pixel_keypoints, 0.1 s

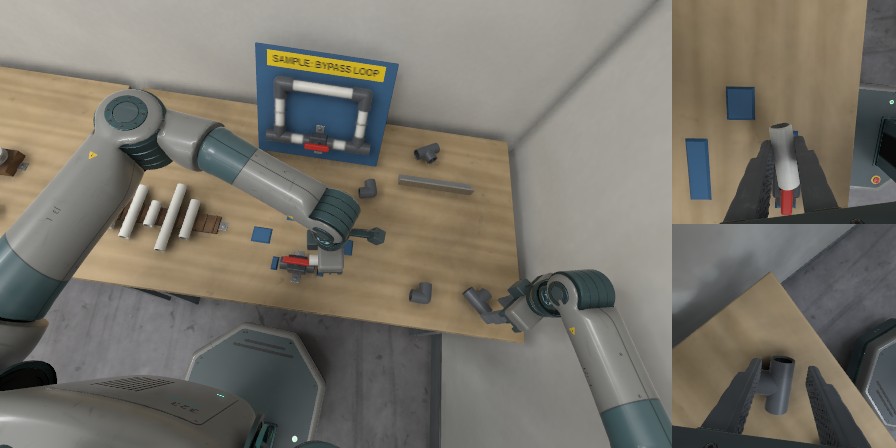R 384 208 756, -6 37 93, -80 54 -27, 52. L -22 84 749, -7 38 92, 3 93 -37, 24. Base. Camera 819, 6 -37 -93

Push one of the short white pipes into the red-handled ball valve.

R688617500 L500541549497567549498556536 B500500500
